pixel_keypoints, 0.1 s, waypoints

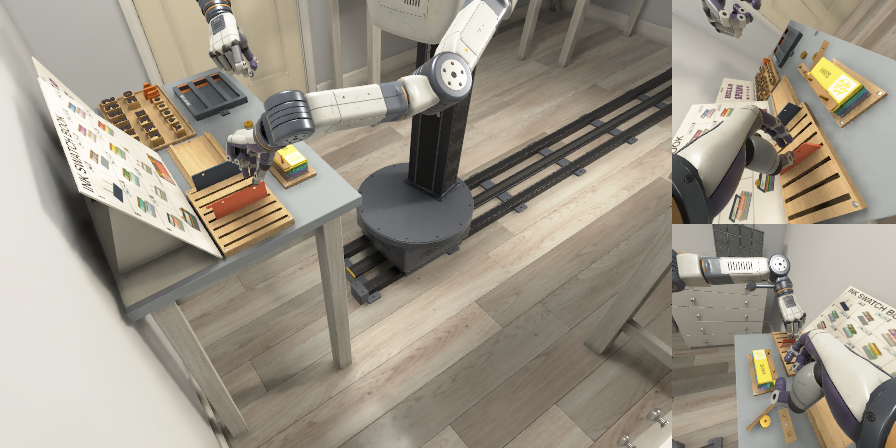R -184 -336 1000, 47 72 51, -4 60 -80, 15, tips 17 26 108, 17 69 110, 6 44 75, -10 40 67, -21 39 60. L -170 -100 911, -24 73 64, 56 64 -53, 12, tips 15 -34 124, 23 -60 125, 7 -61 126, -10 -40 66, -21 -39 59. Base. Camera 1467, -6 -69 -72

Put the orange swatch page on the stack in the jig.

R386200500421268517414285482t501472517i502530516m498526544r498512541l501501528 L425350500421435498412418502t500500500i500499500r500500500l500500500 B500500500
